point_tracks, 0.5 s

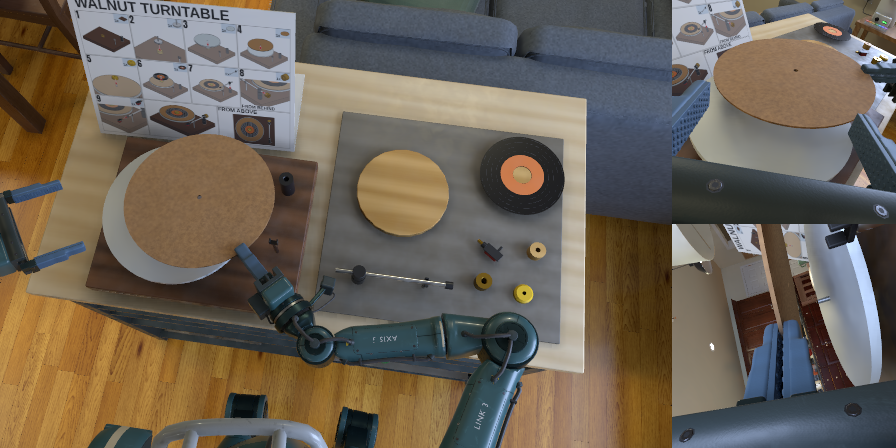R -160 50 1006, -62 -72 31, -1 40 92, 2. L -442 -12 951, 87 -34 37, 45 85 -28, 108. Base. Camera 1137, 0 -31 -95
0: (283.8, 304.7, 0.969)
1: (241.5, 249.4, 0.996)
2: (243.3, 254.0, 1.016)
10: (-15.7, 241.6, 0.906)
11: (77.1, 249.6, 0.933)
12: (51.9, 183.2, 0.968)
base: (0.000, 0.000, 0.000)

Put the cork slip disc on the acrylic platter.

0: (229.0, 327.3, 0.981)
1: (199.4, 265.6, 1.012)
2: (202.8, 269.9, 1.035)
10: (-15.7, 241.8, 0.907)
11: (77.0, 249.8, 0.933)
12: (51.9, 183.5, 0.969)
